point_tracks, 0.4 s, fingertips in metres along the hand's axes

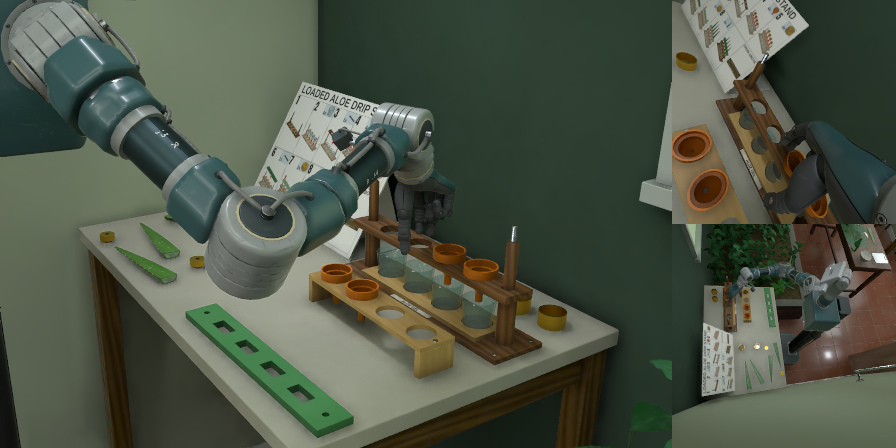R 125 19 1243, 1 94 35, 45 -31 84, 72, tips 15 3 124, 24 90 125, 6 90 126, -10 40 64, -21 39 57. Base. Camera 595, 1 -94 -35
0: (416.6, 162.0, 1.201)
1: (403.5, 245.0, 1.204)
2: (424.6, 226.1, 1.281)
3 thumb: (0.015, 0.003, 0.124)
4 index: (0.024, 0.090, 0.125)
5 middle: (0.006, 0.090, 0.126)
6 ring: (-0.010, 0.040, 0.064)
7 little: (-0.021, 0.039, 0.057)
base: (0.000, 0.000, 0.000)

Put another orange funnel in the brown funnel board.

0: (369.8, 182.6, 1.195)
1: (355.8, 265.8, 1.198)
2: (379.5, 245.7, 1.275)
6 ring: (-0.010, 0.040, 0.065)
7 little: (-0.021, 0.039, 0.060)
